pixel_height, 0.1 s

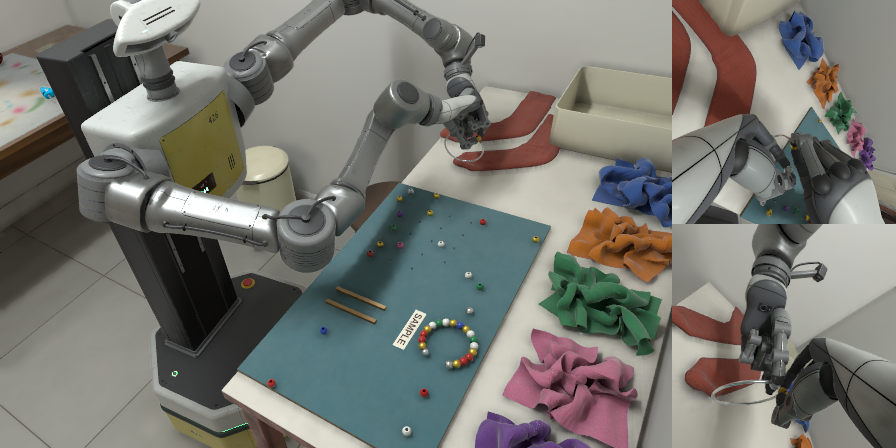R 247 659 1018, 51 86 -8, 75 -39 53, 0, tips 18 40 122, 19 63 123, 7 49 68, -11 47 60. L 212 646 1043, -44 17 -88, -59 -80 14, 1, tips 17 -39 134, 17 -63 135, 7 -49 68, -11 -47 60. Camera 786, -7 65 76, 99 11 0

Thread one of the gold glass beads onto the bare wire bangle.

R479141121t499507498i501493497m500500500r500500500 L460129139500500500499t506485495i502516494m500500500r500500500
